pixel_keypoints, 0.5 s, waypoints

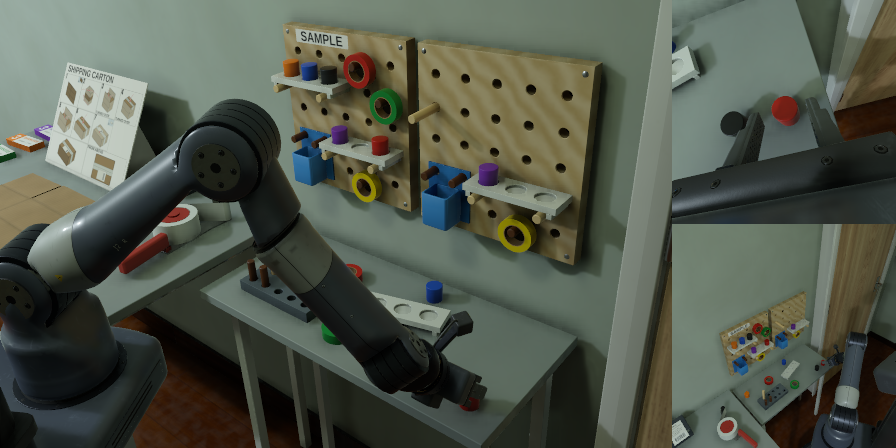R 195 246 1040, 54 32 78, 74 27 -62, 49. Camera 793, -8 -87 -48

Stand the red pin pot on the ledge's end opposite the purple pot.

R599733533612736529649764530
